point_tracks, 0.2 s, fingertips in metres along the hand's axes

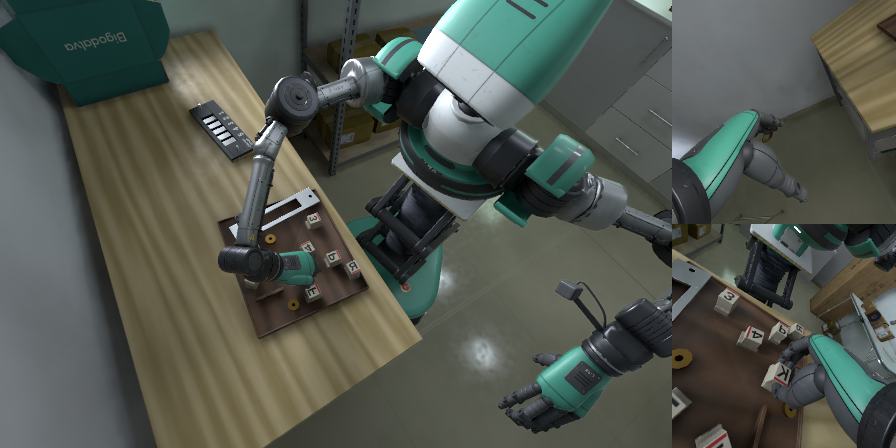R -93 124 763, -8 49 87, 94 -24 23, 26, tips 15 27 124, 23 68 125, 6 68 125, -10 40 59, -21 40 54. L 344 290 578, -10 49 87, 72 -56 40, 96, tips 15 12 123, 21 -106 124, 4 -106 125, -13 -107 122, -28 -104 102. Base. Camera 786, 9 -49 -86
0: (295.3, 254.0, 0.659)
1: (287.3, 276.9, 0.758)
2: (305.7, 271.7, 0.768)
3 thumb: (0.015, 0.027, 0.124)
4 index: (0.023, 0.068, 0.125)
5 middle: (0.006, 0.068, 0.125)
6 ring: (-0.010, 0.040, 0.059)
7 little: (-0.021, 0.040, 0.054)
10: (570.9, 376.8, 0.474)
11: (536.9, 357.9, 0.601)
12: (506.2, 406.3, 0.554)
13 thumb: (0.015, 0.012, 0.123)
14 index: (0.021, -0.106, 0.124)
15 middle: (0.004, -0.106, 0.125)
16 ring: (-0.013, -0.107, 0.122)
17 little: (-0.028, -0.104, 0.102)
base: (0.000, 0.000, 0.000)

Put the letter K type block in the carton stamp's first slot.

0: (290.1, 236.5, 0.633)
1: (285.5, 261.5, 0.734)
2: (298.7, 258.4, 0.740)
3 thumb: (0.017, 0.046, 0.119)
4 index: (0.022, 0.059, 0.123)
5 middle: (0.006, 0.060, 0.122)
6 ring: (-0.010, 0.041, 0.057)
7 little: (-0.021, 0.041, 0.052)
10: (571.2, 376.6, 0.473)
11: (537.1, 357.8, 0.600)
12: (506.5, 406.2, 0.554)
